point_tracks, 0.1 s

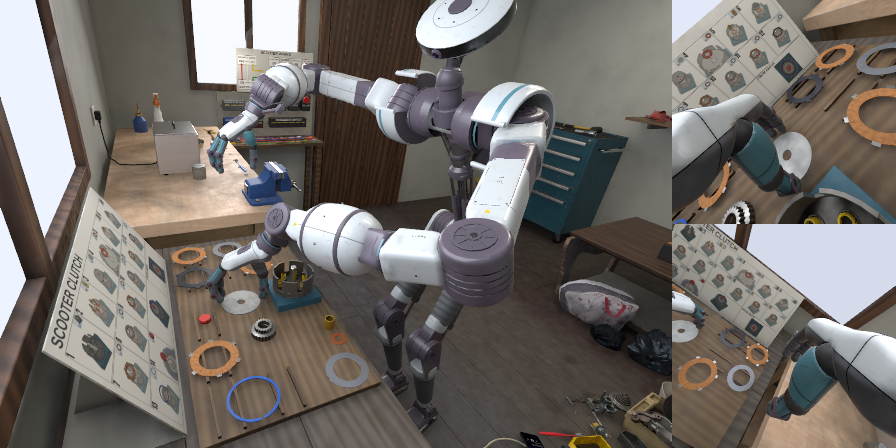R -317 -187 1154, -7 90 43, -85 17 -51, 86, tips 22 5 153, 30 111 155, 6 112 154. L -252 184 966, -8 90 43, 99 3 13, 86, tips 21 -5 153, 30 -111 155, 6 -112 155. Base. Camera 647, 8 -90 -44
0: (233.9, 126.4, 1.102)
1: (251.6, 163.1, 1.181)
2: (219.0, 166.1, 1.127)
3: (0.022, 0.005, 0.153)
4: (0.030, 0.111, 0.155)
5: (0.006, 0.112, 0.154)
10: (239.4, 253.1, 0.915)
11: (261.0, 291.9, 0.974)
12: (220.1, 291.8, 0.959)
13: (0.021, -0.005, 0.153)
14: (0.030, -0.111, 0.155)
15: (0.006, -0.112, 0.155)
base: (0.000, 0.000, 0.000)

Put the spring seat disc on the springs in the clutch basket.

0: (233.9, 126.3, 1.102)
1: (251.7, 163.0, 1.181)
2: (218.9, 166.1, 1.127)
10: (239.4, 254.7, 0.917)
11: (260.9, 293.3, 0.976)
12: (220.2, 293.3, 0.961)
13: (0.021, -0.004, 0.153)
